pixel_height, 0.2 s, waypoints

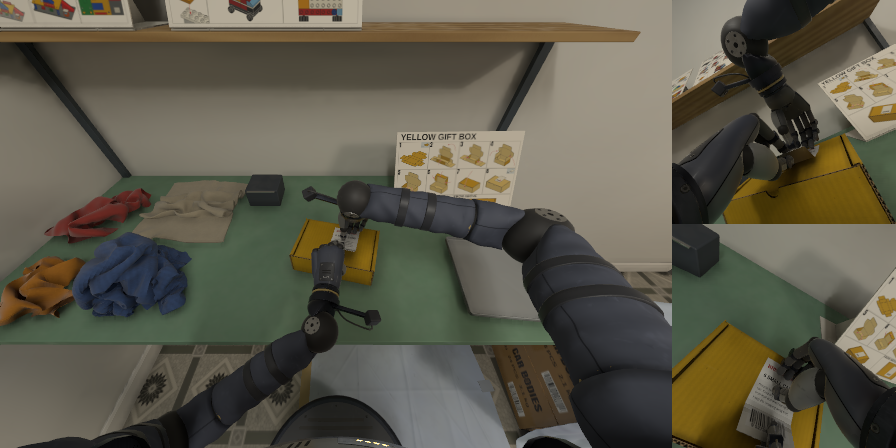R 26 487 440, -11 99 -7, 23 9 97, 15, tips 15 31 124, 21 61 125, 4 61 124, -13 63 121, -28 65 109. L 15 475 370, 19 56 81, 6 82 -57, 0, tips 15 -40 124, 16 -53 126, 6 -45 63, -10 -43 56, -22 -42 51. Base. Head 0 46. Camera 575, 0 72 70, 100 0 0

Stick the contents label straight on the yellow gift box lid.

R344234078498500500506t500500500i501505502m500508503r500500500l500500500 L340247101490500502507t500509500i500491499m500500504r500501504l500502504 B500500500
